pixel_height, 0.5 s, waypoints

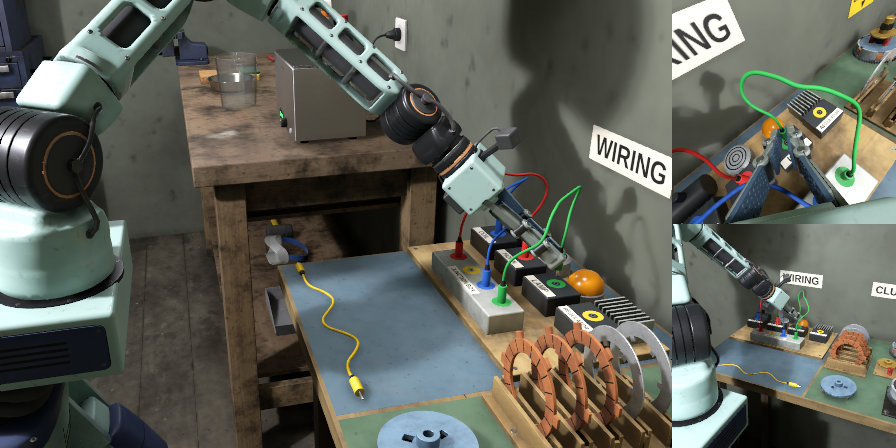R 302 420 874, 71 67 -21, -28 0 -96, 11. Base. Camera 516, 0 39 92, 100 1 0

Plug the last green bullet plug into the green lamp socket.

R548255088500500498489
